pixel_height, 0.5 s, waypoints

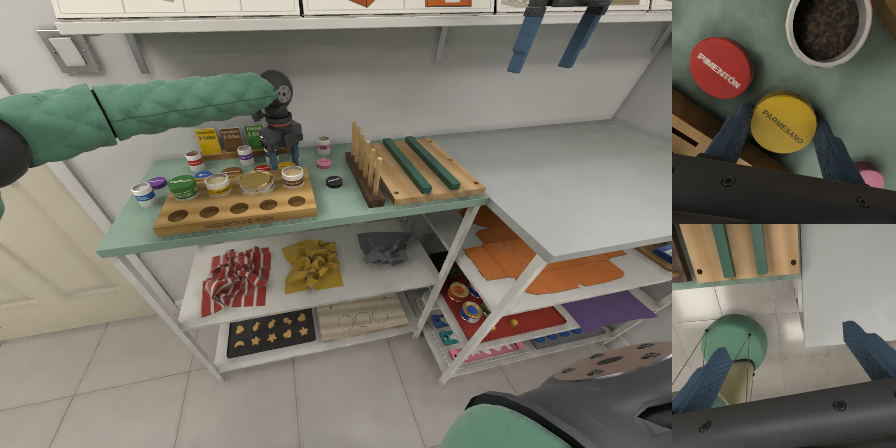R 356 89 516, 0 100 0, 94 0 34, 110. L -150 385 685, 0 100 1, 74 0 67, 59. Base. Camera 398, 0 67 74, 100 0 0

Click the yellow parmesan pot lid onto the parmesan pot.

R542061309 L284161027500500500491 B500500500
